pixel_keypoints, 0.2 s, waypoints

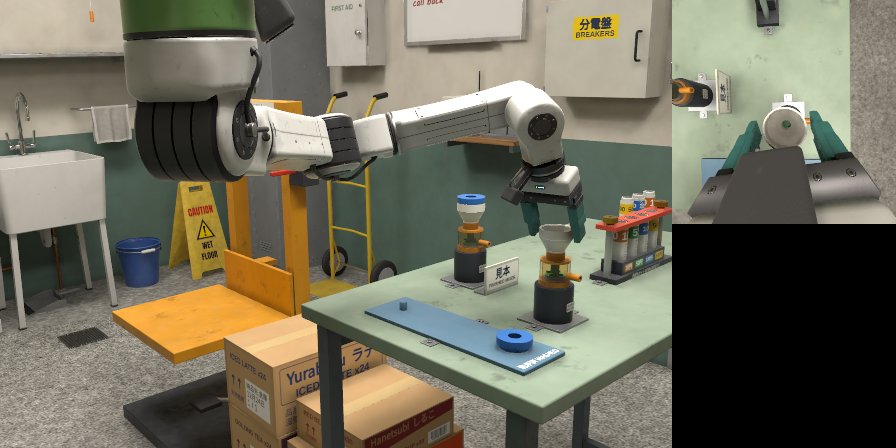R 385 10 1181, 32 79 52, 74 13 -66, 71. Camera 1326, -3 -97 -23

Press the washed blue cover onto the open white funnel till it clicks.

R707419499
